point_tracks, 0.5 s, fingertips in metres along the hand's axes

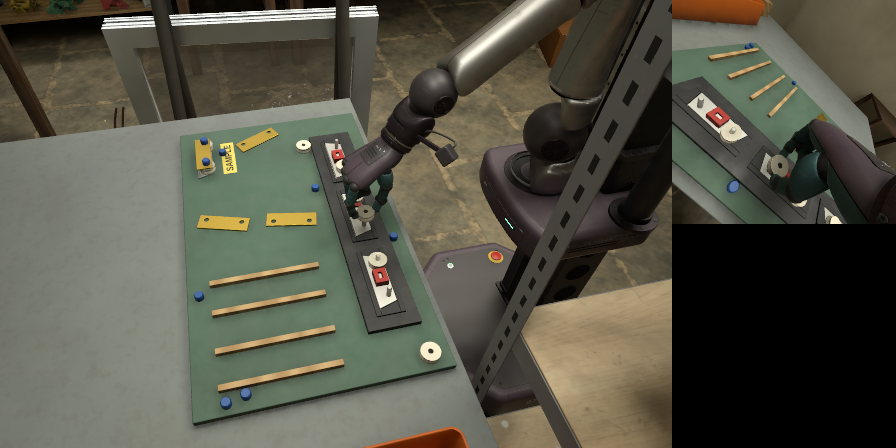R 53 -26 913, -1 66 75, -92 28 -26, 15, tips 15 26 124, 16 66 126, 7 45 63, -10 42 56, -22 41 51. Base. Camera 737, 1 -66 -75
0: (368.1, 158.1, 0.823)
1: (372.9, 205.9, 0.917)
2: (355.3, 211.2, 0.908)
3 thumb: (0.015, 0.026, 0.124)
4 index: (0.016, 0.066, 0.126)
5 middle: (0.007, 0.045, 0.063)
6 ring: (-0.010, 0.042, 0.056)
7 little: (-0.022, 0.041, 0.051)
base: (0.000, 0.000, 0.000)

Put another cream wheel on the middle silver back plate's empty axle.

0: (367.5, 159.0, 0.826)
1: (368.9, 207.5, 0.918)
2: (358.9, 210.6, 0.913)
3 thumb: (0.016, 0.038, 0.121)
4 index: (0.017, 0.055, 0.123)
7 little: (-0.021, 0.041, 0.051)
